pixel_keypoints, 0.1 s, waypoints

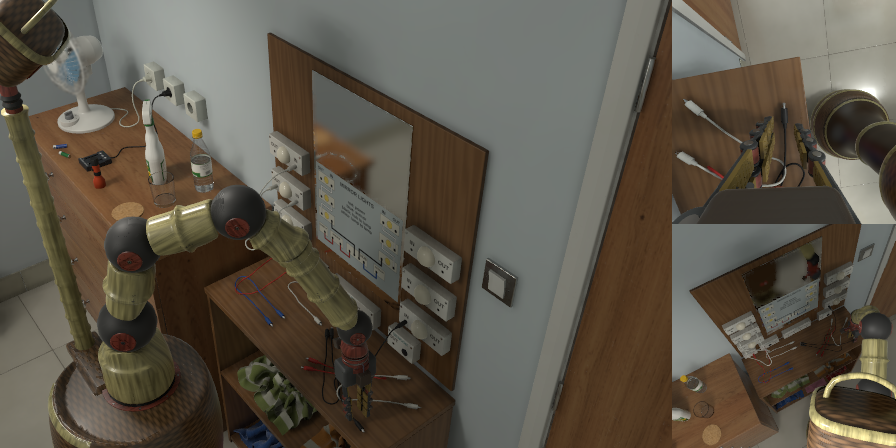R 51 466 1806, 3 83 56, -86 31 -41, 30. Base. Camera 1513, 0 -80 -60

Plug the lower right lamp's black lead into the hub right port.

R518736508525780507512791509 B500500500
